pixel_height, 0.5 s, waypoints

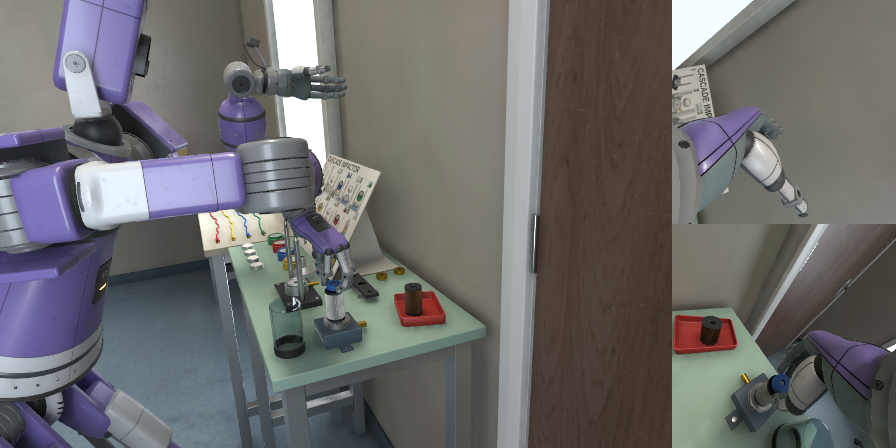R -32 356 813, 0 100 0, 70 0 -71, 31, tips 15 23 123, 23 70 125, 6 69 124, -10 43 57. L -4 -26 1158, 96 -3 -29, -29 -28 -92, 96, tips 15 12 123, 21 -106 124, 4 -106 125, -13 -107 122. Base. Camera 473, -2 28 96, 100 8 0

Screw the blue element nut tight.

R333281117500381500503t500499501i501501501m500502501r500498509 L332075499500500500500 B500500500
